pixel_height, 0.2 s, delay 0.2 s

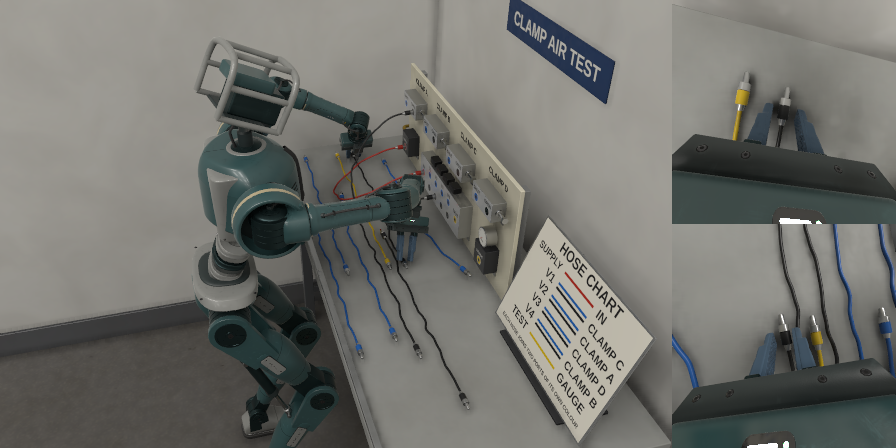R 156 1207 1540, -13 83 -54, -93 -29 -22, 23. L 20 1212 2168, -11 86 50, 98 0 20, 31. Base. Camera 1228, -2 58 82, 100 4 0

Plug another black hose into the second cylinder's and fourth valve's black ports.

R407255020502500493501 L352153015500500500501 B500500500
